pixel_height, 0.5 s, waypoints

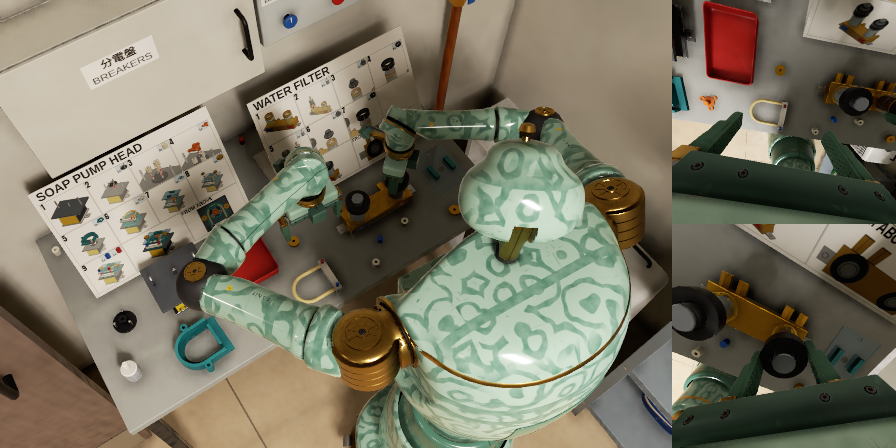R 112 1408 871, 1 100 -2, 28 1 96, 56. L -81 1313 703, 0 100 0, 87 0 49, 110. Base. Camera 1502, -2 88 47, 100 2 0

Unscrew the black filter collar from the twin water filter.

R396178095500376503490 L311222189 B500500500
